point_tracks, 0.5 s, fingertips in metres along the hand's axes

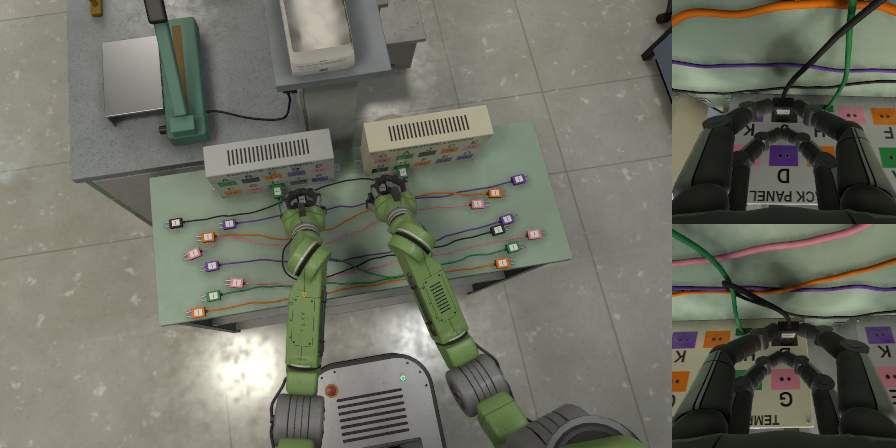R 120 -92 1163, -12 -53 84, -99 16 -5, 17, tips 19 -11 146, 18 22 146, -18 3 147, -18 -7 147. L -83 -60 1155, -12 -53 84, -99 16 -4, 18, tips 18 16 146, 18 -18 146, -18 -7 146, -18 4 146. Base. Camera 2014, 0 -25 -97
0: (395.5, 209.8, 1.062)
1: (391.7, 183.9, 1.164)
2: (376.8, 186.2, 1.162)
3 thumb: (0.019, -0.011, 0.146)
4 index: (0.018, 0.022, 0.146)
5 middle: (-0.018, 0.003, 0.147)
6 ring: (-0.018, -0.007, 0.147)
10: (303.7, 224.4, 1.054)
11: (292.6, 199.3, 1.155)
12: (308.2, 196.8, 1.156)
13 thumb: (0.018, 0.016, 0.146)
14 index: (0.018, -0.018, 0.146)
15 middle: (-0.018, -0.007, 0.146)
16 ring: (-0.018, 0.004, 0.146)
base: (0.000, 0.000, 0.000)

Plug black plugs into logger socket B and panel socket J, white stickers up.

0: (397.7, 205.9, 1.074)
1: (389.6, 179.5, 1.173)
2: (380.8, 181.1, 1.172)
3 thumb: (0.018, 0.011, 0.134)
4 index: (0.018, -0.014, 0.128)
5 middle: (-0.018, -0.034, 0.121)
6 ring: (-0.018, 0.029, 0.122)
10: (300.3, 220.0, 1.062)
11: (294.1, 194.7, 1.163)
12: (303.5, 193.6, 1.164)
13 thumb: (0.018, 0.004, 0.142)
14 index: (0.018, -0.001, 0.140)
15 middle: (-0.018, 0.008, 0.139)
16 ring: (-0.018, -0.012, 0.138)
